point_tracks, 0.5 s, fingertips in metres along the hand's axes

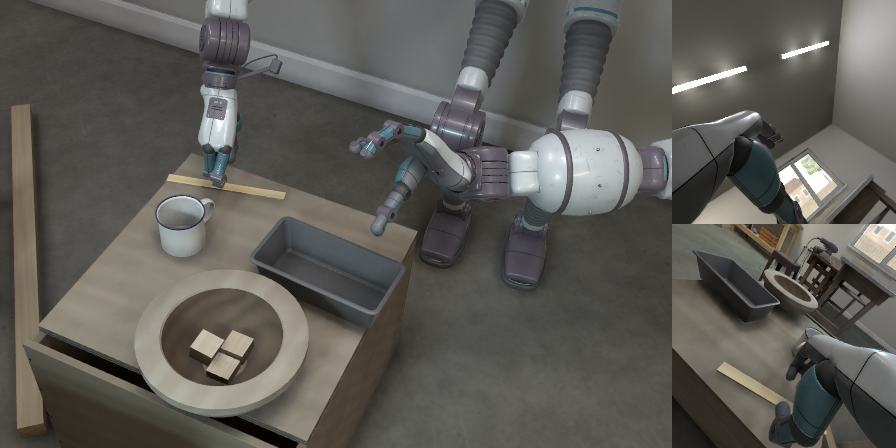R -217 -101 1616, -5 69 72, -18 70 -69, 24, tips 24 28 133, 25 89 135, 8 54 93. L 53 -52 1189, -69 56 -47, 19 76 62, 119, tips 21 14 152, 30 -130 154, 6 -130 154. Camera 1483, 5 -70 -71
0: (220.7, 123.4, 1.529)
1: (226.9, 164.0, 1.631)
2: (220.9, 178.7, 1.601)
3 thumb: (0.024, 0.028, 0.133)
4 index: (0.025, 0.089, 0.135)
5 middle: (0.008, 0.054, 0.093)
10: (424.5, 143.9, 1.245)
11: (379.0, 223.2, 1.232)
12: (363.4, 147.3, 1.145)
13 thumb: (0.021, 0.014, 0.152)
14 index: (0.030, -0.130, 0.154)
15 middle: (0.006, -0.130, 0.154)

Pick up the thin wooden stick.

0: (220.0, 135.9, 1.548)
1: (226.1, 175.3, 1.650)
2: (220.2, 190.0, 1.620)
3 thumb: (0.024, 0.028, 0.132)
5 middle: (0.008, 0.054, 0.092)
10: (424.6, 143.8, 1.245)
11: (379.0, 223.1, 1.232)
12: (363.3, 147.3, 1.145)
13 thumb: (0.021, 0.013, 0.152)
